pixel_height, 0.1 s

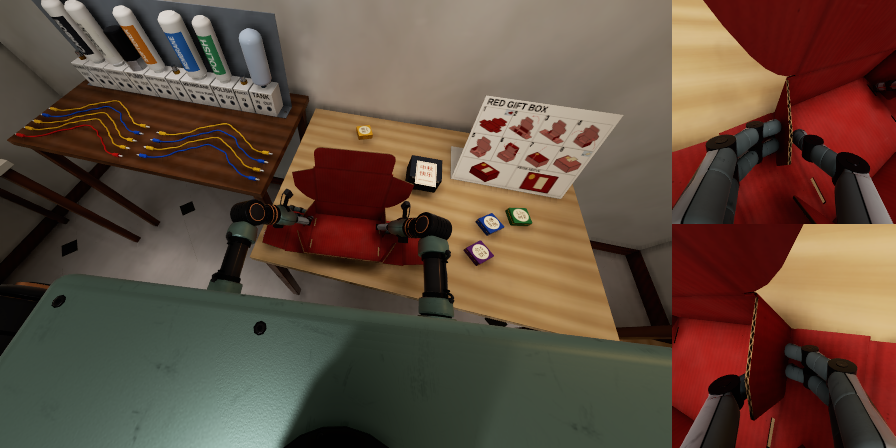R 168 716 358, -35 84 42, 94 34 9, 0, tips 0 -8 145, 12 8 146, -12 8 143. L -104 688 390, 54 74 39, 76 -24 -61, 11, tips 0 17 146, 12 -11 146, -12 -12 146. Base. Camera 738, 0 89 46, 100 0 0

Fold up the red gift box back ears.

R381228019500500501500t500514493i500488494m500495499 L304214052506514502544t500523499i500472500m500476500 B500500500
